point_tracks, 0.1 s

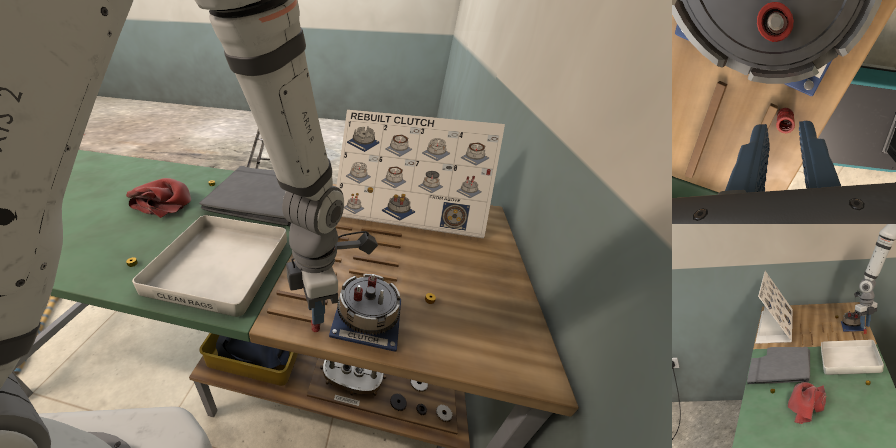R -37 157 579, -2 82 57, 29 55 -78, 23. Base. Camera 1333, 3 -82 -57
0: (313.9, 259.4, 0.511)
1: (312.1, 300.4, 0.596)
2: (317.8, 318.6, 0.562)
base: (0.000, 0.000, 0.000)

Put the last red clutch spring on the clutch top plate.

0: (313.5, 265.3, 0.516)
1: (311.2, 303.4, 0.605)
2: (318.0, 325.5, 0.564)
